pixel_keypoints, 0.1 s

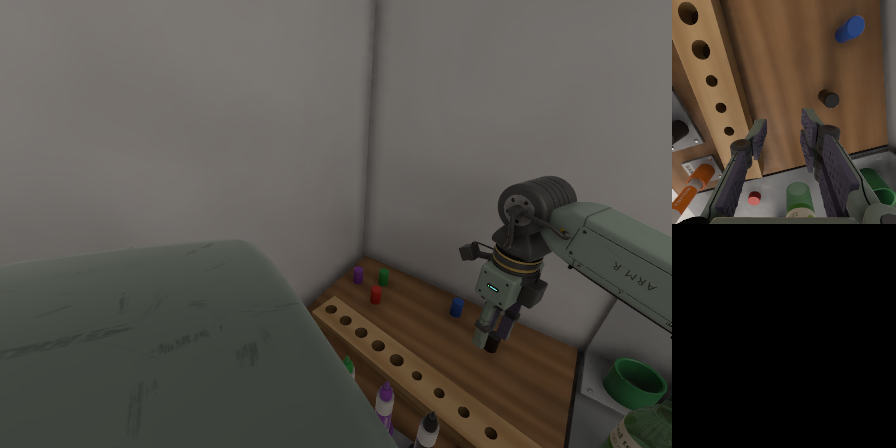R 264 184 554, 0 85 52, 82 -29 49, 39. Base. Camera 1364, 0 -85 -52

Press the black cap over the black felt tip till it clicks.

R677576586649660580667638576 B500500500
